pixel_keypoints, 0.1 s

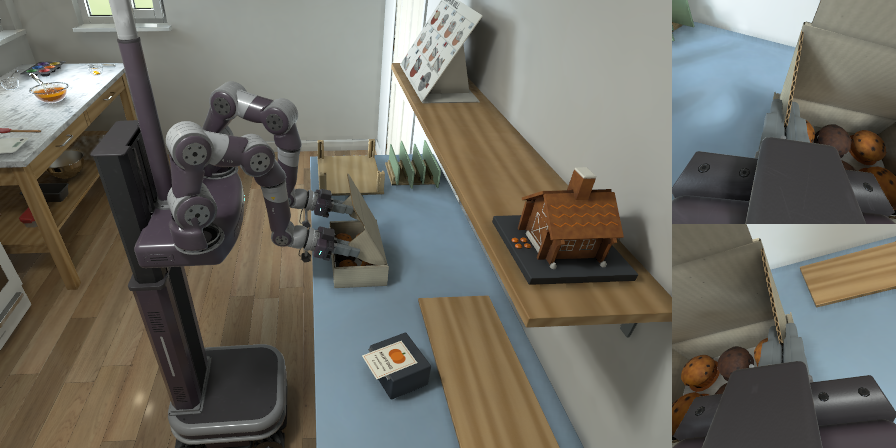R 57 80 1374, 95 24 18, 0 60 -80, 6. L 46 -52 1555, 95 18 25, 11 56 -82, 6. Base. Camera 997, 0 -82 -58

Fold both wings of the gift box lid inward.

R476538515515542504515547510 L476479512511484508510480503 B500500500
